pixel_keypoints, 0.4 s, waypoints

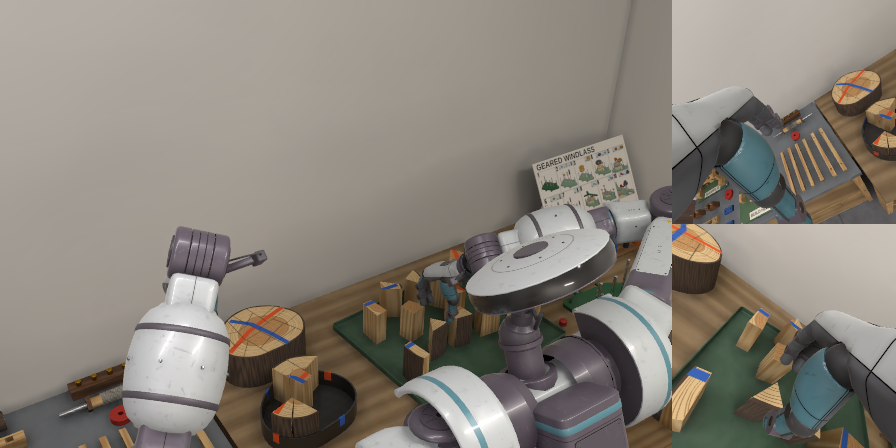R 262 215 1968, 0 85 53, -59 -43 69, 70, tips 22 12 153, 30 103 154, 6 103 154. L -245 183 1352, 1 86 52, 52 44 -74, 119, tips 21 14 152, 30 -130 154, 6 -130 154. Base. Camera 1368, -1 -86 -52

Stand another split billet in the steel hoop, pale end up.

R603576508610644510589621506t500506500i500493500m500494500 L354569500 B500500500
